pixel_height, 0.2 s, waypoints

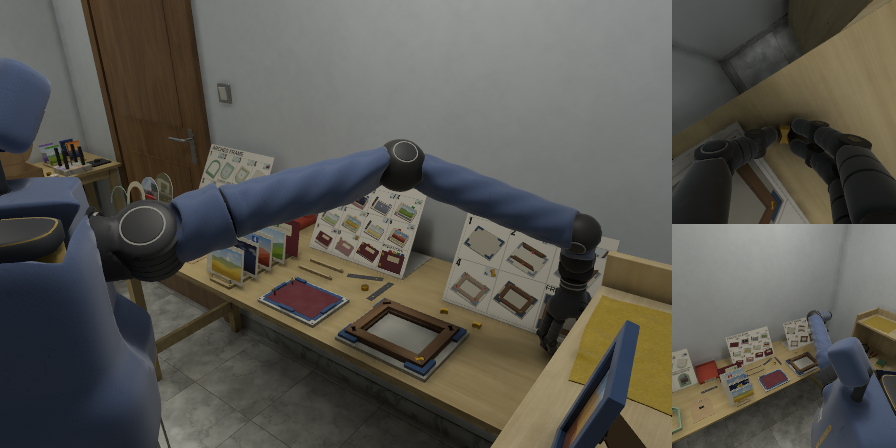R 546 851 1074, 0 100 -1, -96 0 -27, 17, tips 0 -20 177, 15 19 178, -15 18 178. Base. Camera 874, -2 41 91, 100 4 0

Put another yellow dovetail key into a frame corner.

R561347023500500500491t500505499i500496500m500496500 B500500500
